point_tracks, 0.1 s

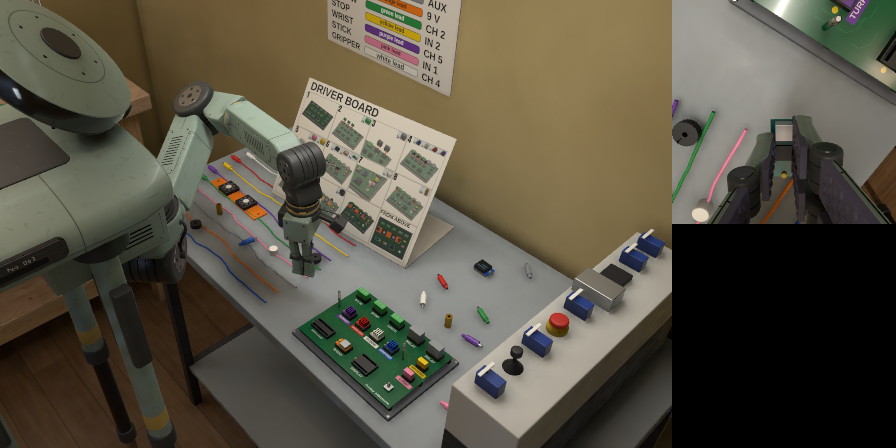R -62 82 1335, 0 77 64, -32 61 -73, 11. Base. Camera 995, 0 -77 -63
0: (302.4, 217.6, 1.258)
1: (307.0, 258.3, 1.346)
2: (301.7, 268.3, 1.323)
base: (0.000, 0.000, 0.000)

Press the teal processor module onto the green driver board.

0: (313.1, 237.6, 1.212)
1: (317.5, 281.0, 1.295)
2: (311.5, 287.0, 1.282)
